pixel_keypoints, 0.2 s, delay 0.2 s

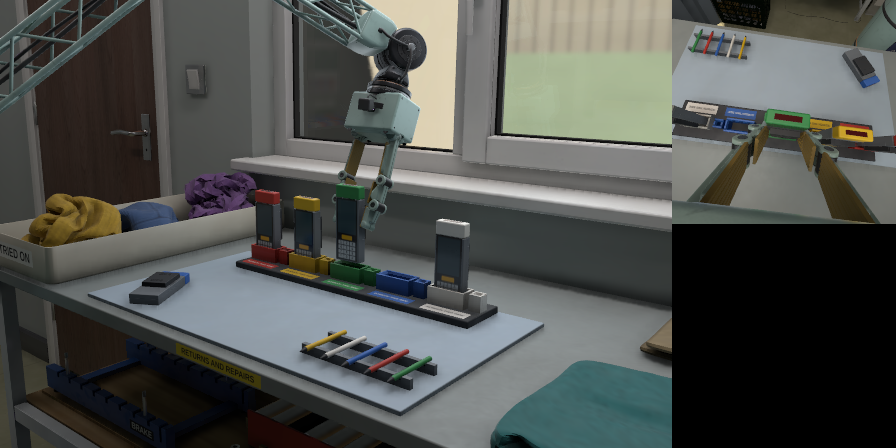R 39 -19 1403, -26 96 -10, -76 -14 64, 57. Base. Camera 439, 0 -98 -22

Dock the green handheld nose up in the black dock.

R534415504531504506506497501 B500500500
